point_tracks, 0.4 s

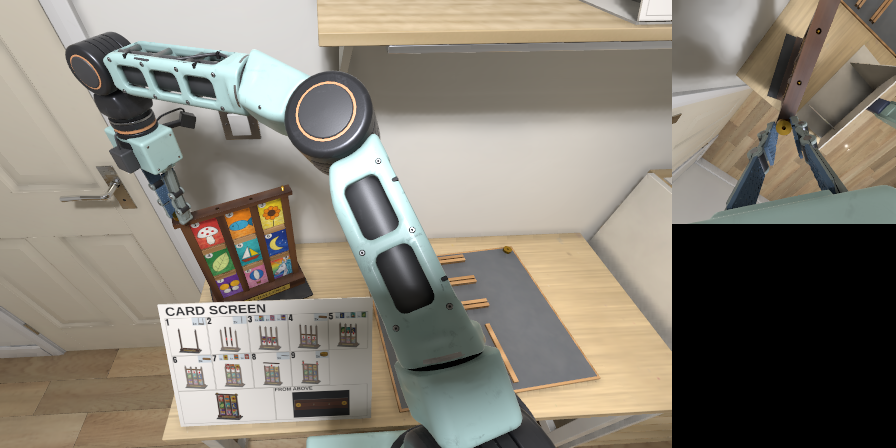R -319 -27 653, 0 70 72, 86 36 -35, 25. Base. Camera 830, 0 -69 -72
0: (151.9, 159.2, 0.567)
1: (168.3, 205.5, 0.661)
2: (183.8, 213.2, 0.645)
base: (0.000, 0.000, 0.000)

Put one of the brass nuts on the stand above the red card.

0: (151.8, 159.3, 0.567)
1: (176.2, 206.0, 0.660)
2: (175.8, 212.6, 0.646)
